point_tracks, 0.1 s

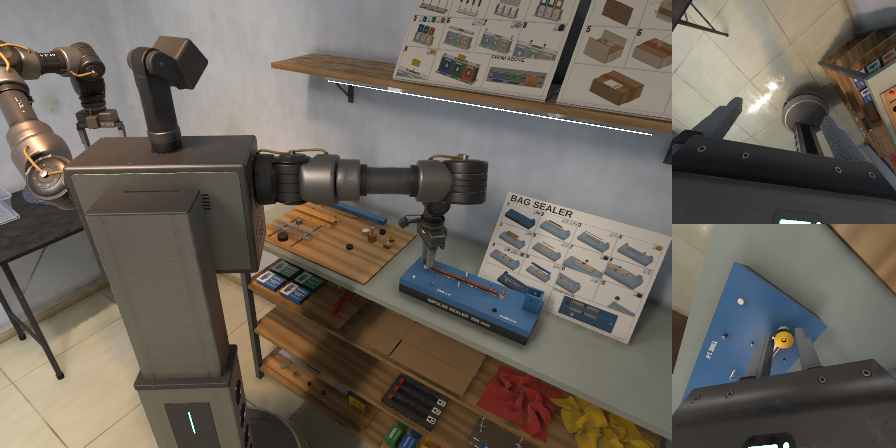R 283 110 1321, 1 85 52, -18 -51 84, 31. L -752 -251 1402, 1 86 52, 100 -2 2, 110. Base. Camera 864, -1 -86 -52
0: (430.8, 225.7, 1.258)
1: (429.6, 263.6, 1.299)
2: (423.6, 253.9, 1.342)
10: (95.0, 110.1, 1.340)
11: (125.8, 146.1, 1.403)
12: (85.7, 146.8, 1.400)
base: (0.000, 0.000, 0.000)

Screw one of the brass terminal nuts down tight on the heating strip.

0: (430.9, 225.7, 1.258)
1: (432.8, 262.7, 1.303)
2: (420.5, 254.8, 1.338)
10: (94.9, 110.1, 1.340)
11: (125.8, 146.1, 1.403)
12: (85.7, 146.8, 1.400)
base: (0.000, 0.000, -0.001)
